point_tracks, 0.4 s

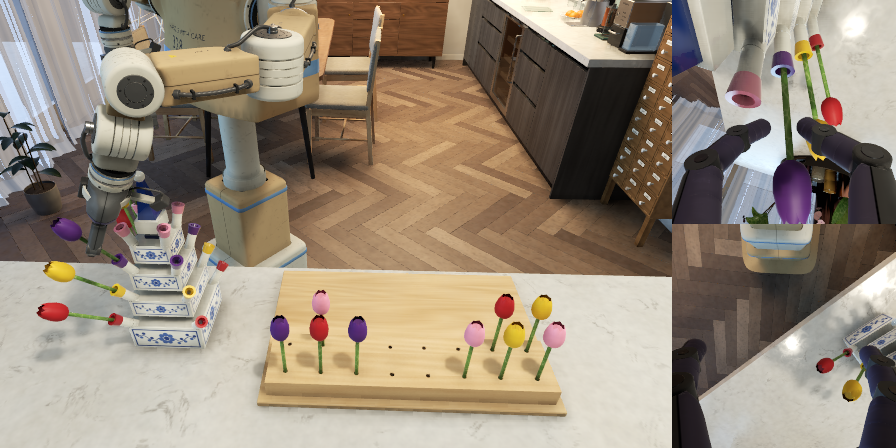R -439 -244 1004, 0 82 58, 73 39 -56, 126, tips 0 -74 146, 0 74 147. L -397 27 747, -48 63 61, 18 75 -63, 21, tips 0 19 146, 0 -19 147. Base. Camera 714, 0 -82 -57
0: (121.4, 57.0, 0.935)
1: (121.1, 104.7, 1.045)
2: (152.8, 121.6, 0.963)
3: (0.000, -0.074, 0.146)
4: (0.000, 0.074, 0.147)
10: (106.2, 190.4, 0.674)
11: (91.5, 249.3, 0.734)
12: (95.4, 229.8, 0.760)
13: (0.000, 0.019, 0.146)
14: (0.000, -0.019, 0.147)
base: (0.000, 0.000, 0.000)

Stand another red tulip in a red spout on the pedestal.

0: (121.5, 57.0, 0.935)
1: (121.1, 104.7, 1.045)
2: (152.9, 121.7, 0.963)
10: (116.7, 174.6, 0.649)
11: (99.2, 237.5, 0.707)
12: (102.5, 217.7, 0.734)
13: (0.000, 0.020, 0.146)
14: (0.000, -0.020, 0.147)
